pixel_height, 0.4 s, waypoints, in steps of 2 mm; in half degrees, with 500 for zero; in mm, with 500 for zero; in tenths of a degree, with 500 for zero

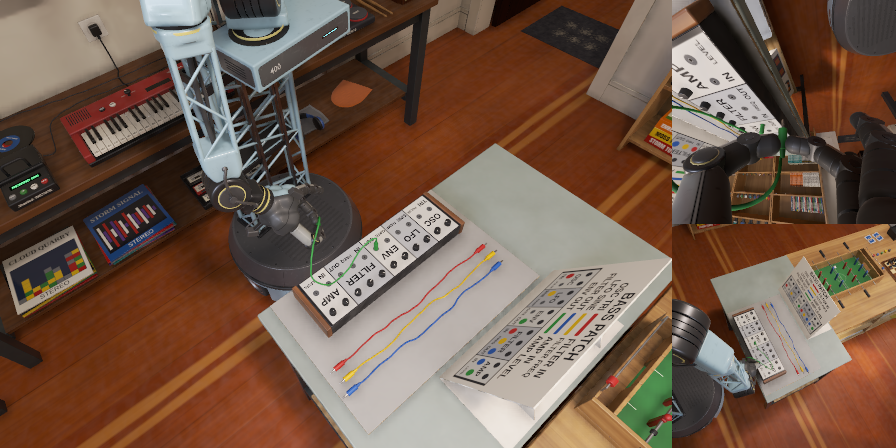R -91 839 583, 58 79 17, -28 0 96, 4, tips 0 -16 158, 30 94 176, 0 11 160, -30 97 175. Base. Camera 1787, -5 82 57, 100 6 0

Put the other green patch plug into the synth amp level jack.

R321236506500503502496t500517489i500500500m500472480r500497501 B500500500
